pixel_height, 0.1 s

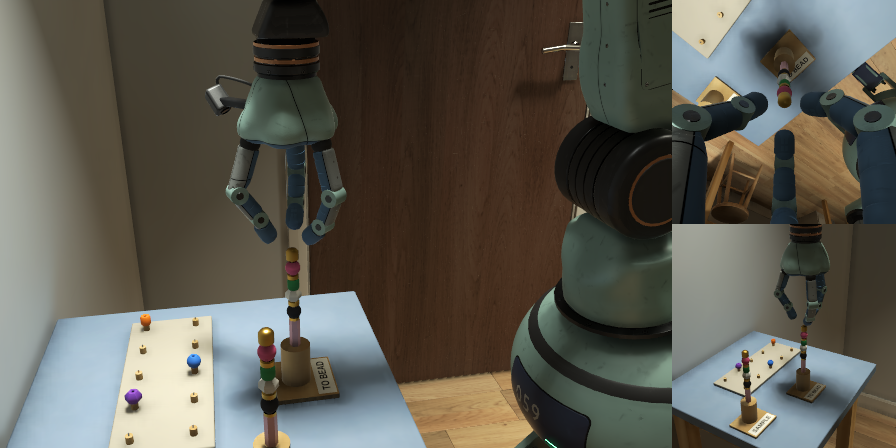R -46 245 600, -1 100 1, 90 0 43, 30, tips 0 -23 147, 20 12 146, -20 12 147. Camera 434, 0 38 93, 100 0 0

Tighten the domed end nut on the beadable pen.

R289190226500500500501t500500500i500500500m500500500
